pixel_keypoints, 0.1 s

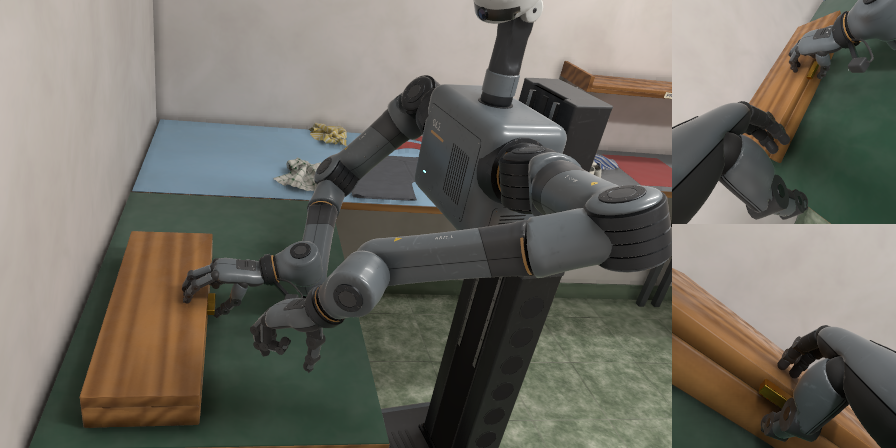R -271 163 1212, -67 68 29, -73 -54 -43, 56, tips 16 11 124, 27 83 125, 6 84 125, -13 40 67. L -78 213 968, -12 87 48, 88 32 -36, 59, tips 17 -9 123, 27 -85 124, 6 -85 124, -13 -40 67. Camera 1625, 12 -87 -48

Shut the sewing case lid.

R407559501387630503354603501t500494500i501507500m500499500r500500500 L458603500474707499430677501t500500500i500500500m500499500r500500500
